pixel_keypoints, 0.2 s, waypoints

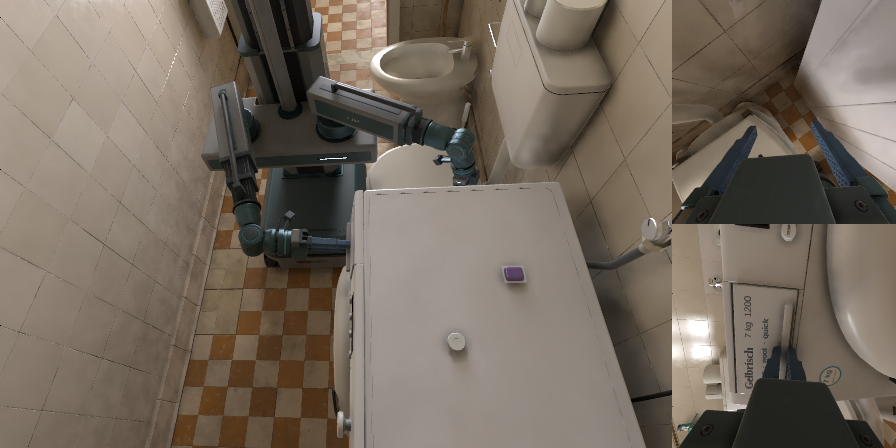R 25 56 982, 100 6 4, -6 50 86, 10. L 421 -78 1226, 33 59 74, -52 76 -38, 80. Camera 1638, -12 -50 -86

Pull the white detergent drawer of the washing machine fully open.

R450527503497528507496534498 L626424500623480500635445500
